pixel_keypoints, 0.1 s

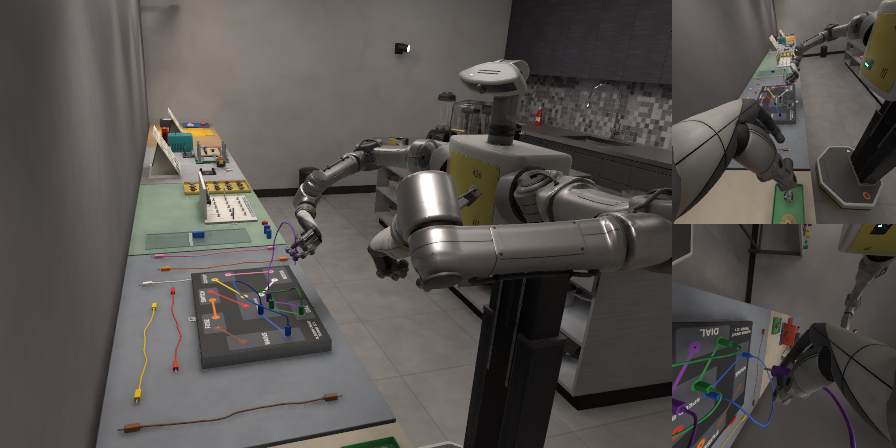R -124 92 1474, -57 68 -46, 75 20 -63, 0, tips 18 40 122, 19 62 123, 7 49 68, -11 47 60. L 128 95 846, 32 77 55, 61 28 -74, 15, tips 16 -29 122, 18 -73 123, 7 -47 80, -11 -43 71. Base. Camera 759, 4 -95 -32

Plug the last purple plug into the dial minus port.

R482532514456573515461576515t504532482i507469477m500499500r500499500 L557501500581587502568578498t501500500i500500500m500500500r500500499 B500500500
